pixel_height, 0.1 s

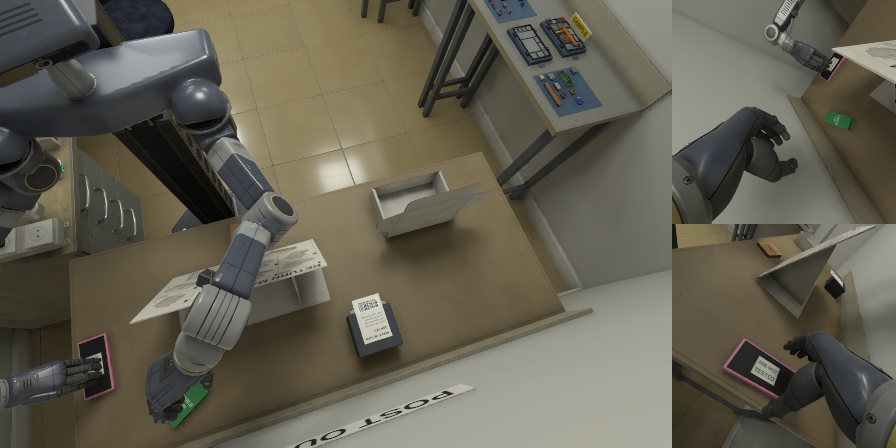R -615 910 -56, 0 100 -1, 93 0 37, 95, tips 15 -8 124, 21 102 125, 4 101 126, -13 102 122, -27 98 106. L -227 644 -64, 12 91 -41, 96 0 28, 30, tips 16 -24 125, 21 -69 125, 4 -69 126, -13 -70 121, -27 -72 109. Base. Camera 983, 3 94 35, 100 -3 0

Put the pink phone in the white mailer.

R072371070501500501499t500500500i500500499m500500500r500500500l499503498 L191387338500500500501t500500500i500500500m500500500r500501500l500500500 B500500500
